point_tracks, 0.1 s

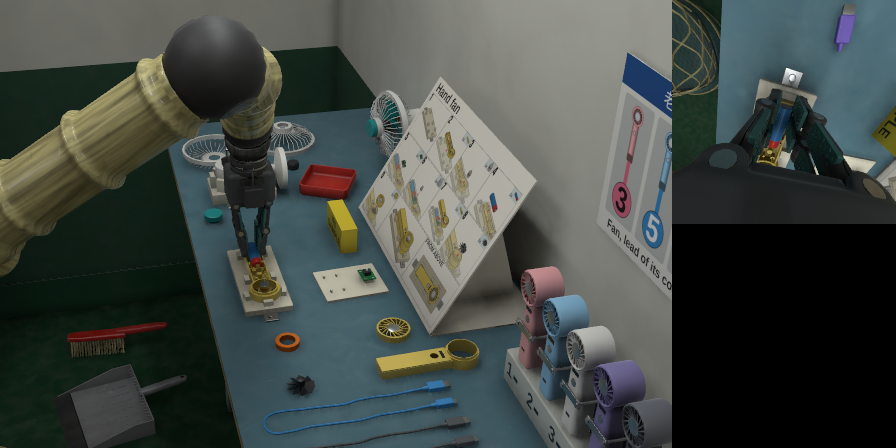R -149 30 1676, -2 86 52, 97 -12 23, 17. Base. Camera 929, 2 -86 -51
0: (248.3, 179.9, 1.614)
1: (239.9, 241.0, 1.672)
2: (260.8, 238.5, 1.680)
base: (0.000, 0.000, 0.000)

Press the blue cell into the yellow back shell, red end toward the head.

0: (248.4, 179.9, 1.614)
1: (244.7, 240.4, 1.673)
2: (256.0, 239.1, 1.678)
